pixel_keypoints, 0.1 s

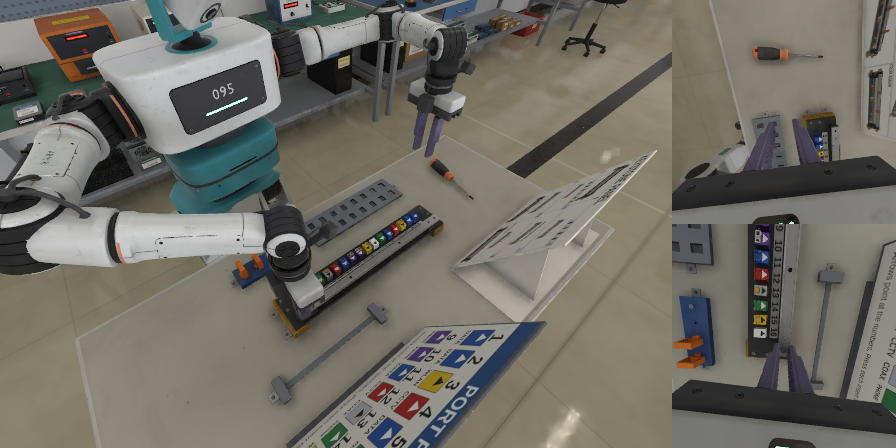R -72 179 635, 2 65 76, 55 63 -55, 14. L 239 -208 824, 2 65 76, 61 59 -52, 32. Base. Camera 679, -1 -65 -76

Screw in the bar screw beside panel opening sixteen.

R459582500459619494472630506 L595325500 B500500500
